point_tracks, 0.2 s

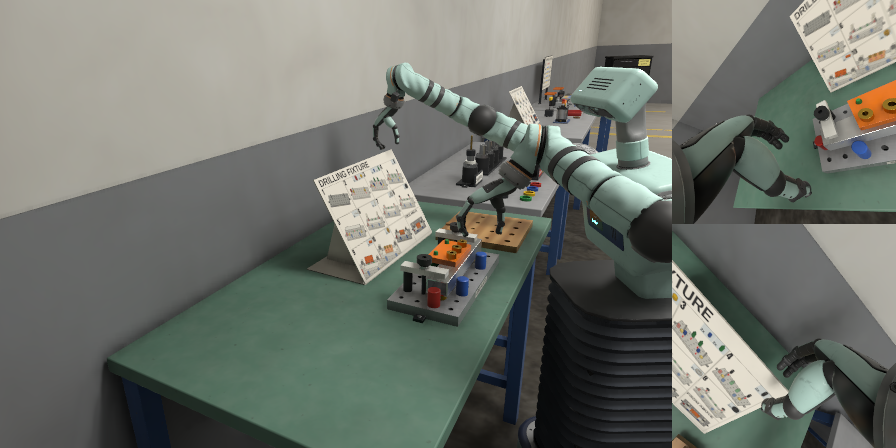R 167 -254 1537, 32 93 15, -79 18 58, 40, tips 12 13 104, 20 66 106, 5 65 106. L 303 12 1013, 4 94 35, 100 -3 -5, 57, tips 13 -5 105, 20 -74 105, 5 -74 105. Base. Camera 589, -4 -94 -34
0: (376.1, 105.4, 1.518)
1: (396.2, 139.7, 1.519)
2: (379.8, 144.9, 1.554)
3: (0.012, 0.013, 0.104)
4: (0.020, 0.066, 0.106)
5: (0.005, 0.065, 0.106)
10: (484.5, 172.4, 0.972)
11: (499.4, 228.2, 1.011)
12: (462.0, 229.1, 1.015)
13: (0.013, -0.005, 0.105)
14: (0.020, -0.074, 0.105)
15: (0.005, -0.074, 0.105)
base: (0.000, 0.000, 0.000)

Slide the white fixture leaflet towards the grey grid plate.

0: (383.7, 101.4, 1.499)
1: (402.9, 136.9, 1.504)
2: (386.0, 141.6, 1.539)
3: (0.013, 0.012, 0.104)
5: (0.005, 0.066, 0.106)
10: (484.6, 172.3, 0.972)
11: (499.4, 228.1, 1.012)
12: (462.1, 228.9, 1.015)
13: (0.013, -0.006, 0.105)
